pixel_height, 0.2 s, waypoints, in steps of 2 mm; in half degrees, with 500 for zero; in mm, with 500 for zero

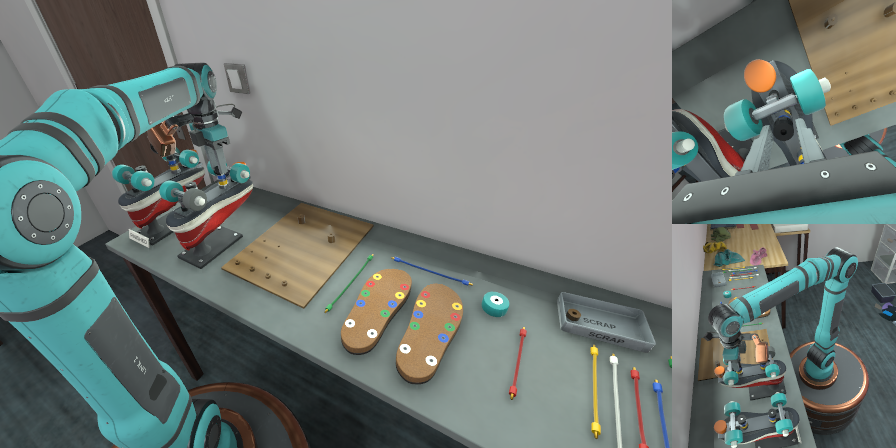R -350 395 842, 0 100 0, 74 0 -67, 33. Camera 1413, -3 59 81, 100 5 0

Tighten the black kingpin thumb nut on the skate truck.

R218166509500486500500
